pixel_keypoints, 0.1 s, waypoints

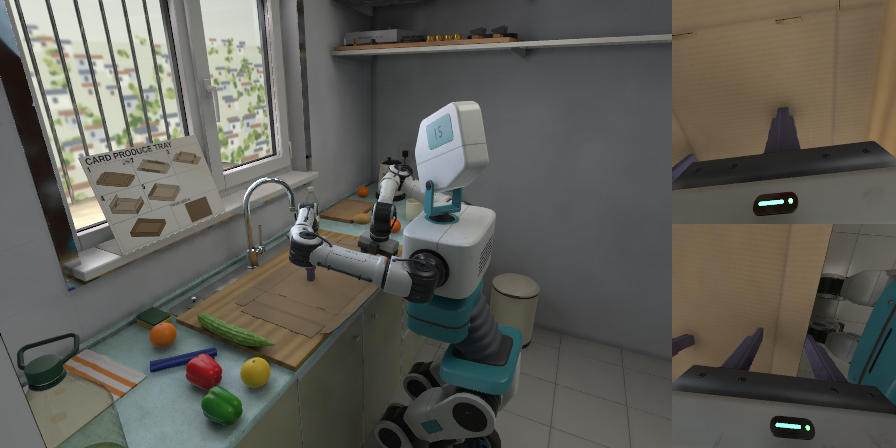R 128 193 1409, -9 90 44, 85 30 -44, 76. L -91 194 1481, 2 93 37, -86 -17 48, 0. Base. Camera 761, -3 -93 -37

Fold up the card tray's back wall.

R529524507516564504538575506 L473539504473583504477584504
